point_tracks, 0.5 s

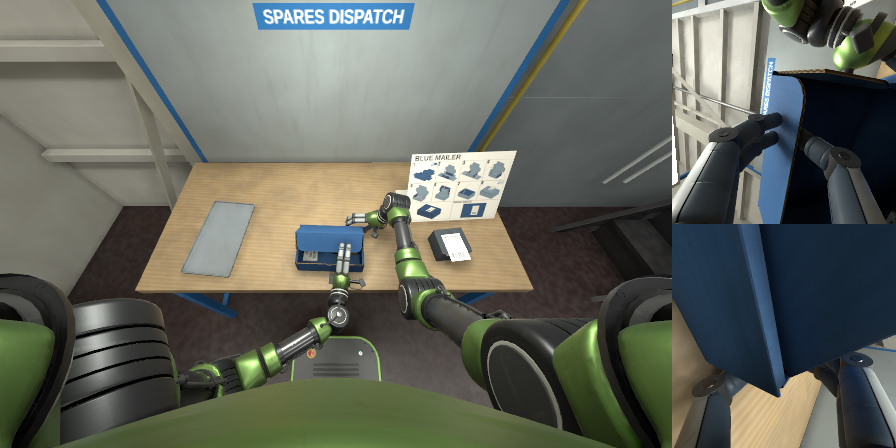R 63 9 957, -85 20 49, -52 -50 -69, 26, tips 0 -22 145, 12 21 147, -12 21 147. L 33 80 780, 12 -99 5, 7 6 100, 4, tips 0 10 145, 12 -10 147, -12 -12 147. Base. Head 0 58. Camera 1668, 0 -53 -85
0: (376.1, 219.1, 0.898)
1: (352.3, 227.7, 0.973)
2: (347.1, 222.4, 0.941)
3: (0.000, -0.022, 0.145)
4: (0.012, 0.021, 0.147)
5: (-0.012, 0.021, 0.147)
10: (340.1, 280.7, 0.774)
11: (344.5, 245.9, 0.792)
12: (344.3, 246.1, 0.768)
13: (0.000, 0.010, 0.145)
14: (0.012, -0.010, 0.147)
15: (-0.012, -0.012, 0.147)
base: (0.000, 0.000, 0.000)
head: (0.001, 1.011)

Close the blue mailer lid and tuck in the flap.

0: (376.0, 219.4, 0.897)
1: (352.3, 228.0, 0.973)
2: (346.9, 222.6, 0.940)
4: (0.012, 0.024, 0.148)
10: (340.0, 280.2, 0.773)
11: (344.4, 245.3, 0.808)
12: (344.0, 245.7, 0.752)
13: (0.000, 0.025, 0.145)
14: (0.012, -0.030, 0.146)
15: (-0.012, -0.031, 0.146)
